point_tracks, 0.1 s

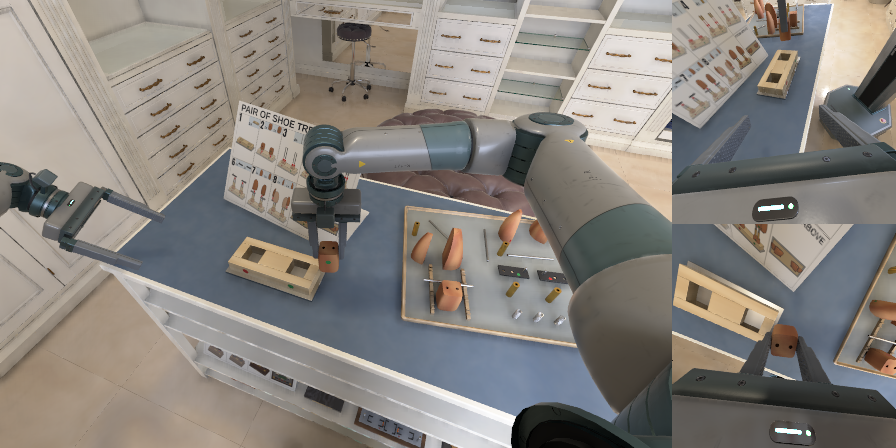R -16 62 711, 1 70 72, 100 3 -4, 45. L -426 34 721, 78 42 46, 2 72 -69, 128. Base. Head -19 46. Camera 678, 0 -69 -72
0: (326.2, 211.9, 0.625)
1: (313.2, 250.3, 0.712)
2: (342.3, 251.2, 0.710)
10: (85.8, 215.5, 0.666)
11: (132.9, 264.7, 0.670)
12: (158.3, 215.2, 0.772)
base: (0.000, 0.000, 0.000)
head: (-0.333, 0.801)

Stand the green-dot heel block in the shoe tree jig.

0: (300.4, 211.3, 0.635)
1: (293.4, 247.1, 0.726)
2: (315.9, 251.9, 0.716)
10: (85.6, 215.5, 0.666)
11: (132.7, 264.7, 0.669)
12: (158.2, 215.2, 0.772)
